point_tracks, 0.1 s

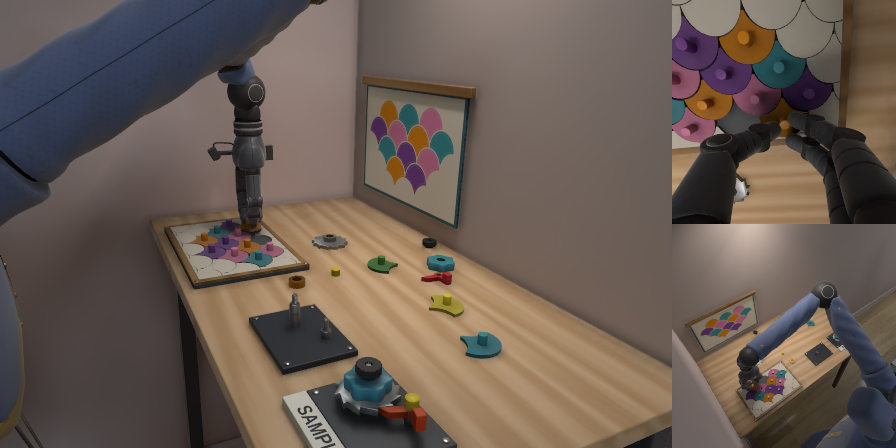R -184 -20 1153, -1 95 32, -28 -31 91, 6, tips 0 -15 176, 15 14 178, -15 13 177. Base. Camera 395, 2 -95 -32
0: (248.6, 160.2, 1.115)
1: (251.9, 215.8, 1.142)
2: (250.3, 212.3, 1.165)
3: (0.000, -0.015, 0.176)
4: (0.015, 0.014, 0.178)
5: (-0.015, 0.013, 0.177)
base: (0.000, 0.000, 0.000)

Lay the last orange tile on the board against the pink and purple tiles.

0: (248.6, 162.0, 1.117)
1: (251.7, 217.2, 1.145)
2: (250.4, 214.2, 1.165)
3: (0.000, -0.013, 0.175)
4: (0.015, 0.011, 0.177)
